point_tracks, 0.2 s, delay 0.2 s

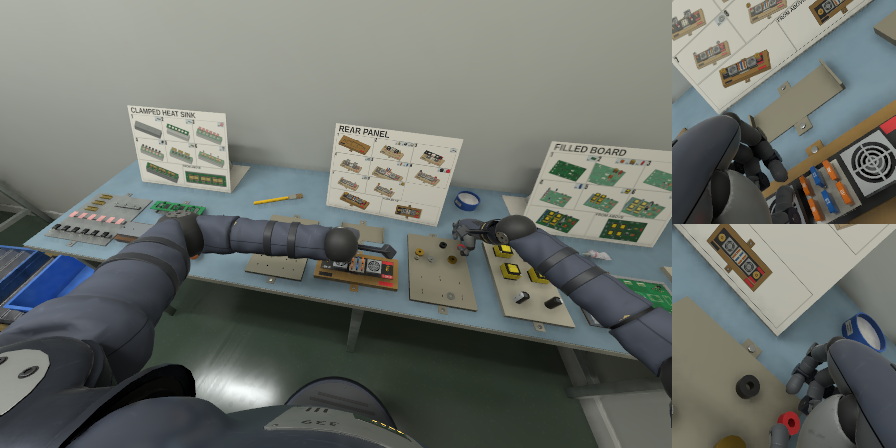R 389 67 719, -1 67 75, 2 -75 67, 17, tips 17 25 106, 17 69 107, 6 44 74, -10 40 66, -21 39 59. L 42 93 666, 0 65 76, -18 74 -64, 0, tips 18 -37 107, 18 -57 108, 6 -43 74, -10 -41 66, -22 -39 59. Base. Camera 1426, 0 -66 -76
0: (473.6, 218.5, 0.629)
1: (458.1, 248.7, 0.707)
2: (454.2, 239.4, 0.731)
3: (0.017, 0.025, 0.106)
4: (0.017, 0.069, 0.107)
5: (0.006, 0.044, 0.074)
6: (-0.010, 0.040, 0.066)
7: (-0.021, 0.039, 0.059)
10: (351.3, 228.8, 0.575)
11: (348.6, 257.2, 0.660)
12: (349.5, 251.6, 0.672)
13: (0.018, -0.037, 0.107)
14: (0.018, -0.057, 0.108)
15: (0.006, -0.043, 0.074)
16: (-0.010, -0.041, 0.066)
17: (-0.022, -0.039, 0.059)
base: (0.000, 0.000, 0.000)

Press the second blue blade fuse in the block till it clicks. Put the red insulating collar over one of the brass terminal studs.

0: (480.0, 220.0, 0.640)
1: (464.2, 249.2, 0.718)
2: (460.1, 239.9, 0.743)
3: (0.017, 0.024, 0.106)
6: (-0.010, 0.040, 0.065)
14: (0.018, -0.056, 0.108)
17: (-0.021, -0.039, 0.059)
